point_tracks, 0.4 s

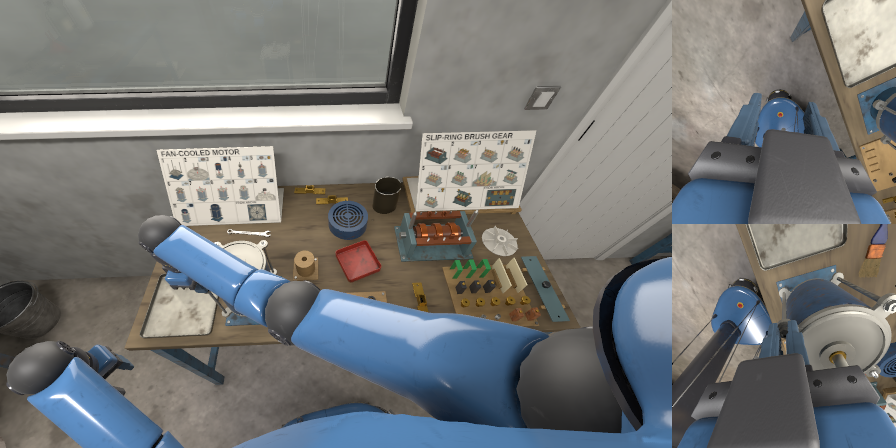R -341 156 751, 0 61 80, 3 -80 61, 12. L -498 342 656, -14 52 84, 58 -64 49, 58. Base. Head -13 53. Camera 953, 0 -60 -80
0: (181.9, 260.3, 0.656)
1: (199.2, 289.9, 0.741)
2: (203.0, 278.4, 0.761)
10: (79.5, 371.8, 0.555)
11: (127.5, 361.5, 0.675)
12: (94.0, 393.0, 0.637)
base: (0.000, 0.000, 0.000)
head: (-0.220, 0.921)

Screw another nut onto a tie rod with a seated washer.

0: (183.7, 259.7, 0.659)
1: (198.8, 285.6, 0.751)
2: (206.4, 281.5, 0.758)
10: (79.5, 371.8, 0.555)
11: (127.4, 361.5, 0.675)
12: (94.0, 393.0, 0.637)
head: (-0.218, 0.920)
